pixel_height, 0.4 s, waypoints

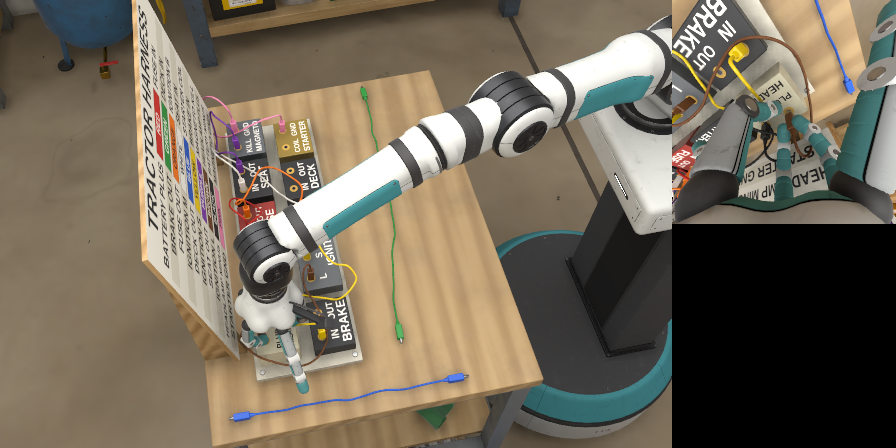R -161 1072 491, -9 100 -2, -98 -9 -18, 20, tips 0 -17 146, 113 -36 129, 11 14 147, -11 15 147, -109 -35 132. Base. Camera 1171, -4 84 55, 100 5 0

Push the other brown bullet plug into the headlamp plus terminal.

R272330095500500499485t500500500i499500500m483494492r517494491l496499496
